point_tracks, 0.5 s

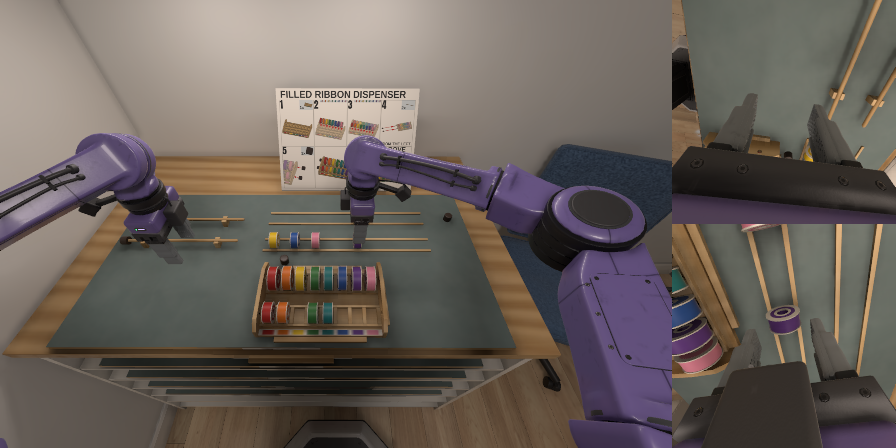R 56 11 672, 0 66 75, 0 -75 66, 57. L -322 44 560, 0 66 75, 0 -75 66, 57. Base. Camera 593, 0 -66 -75
0: (360.9, 190.9, 0.582)
1: (358.4, 239.7, 0.646)
2: (356.7, 215.9, 0.697)
10: (148.8, 202.7, 0.470)
11: (185.7, 230.2, 0.585)
12: (171.5, 260.0, 0.535)
base: (0.000, 0.000, 0.000)

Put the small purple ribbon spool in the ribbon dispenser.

0: (359.5, 204.6, 0.613)
1: (357.3, 249.8, 0.677)
2: (355.7, 226.4, 0.728)
10: (148.7, 202.7, 0.470)
11: (185.6, 230.2, 0.585)
12: (171.4, 260.0, 0.535)
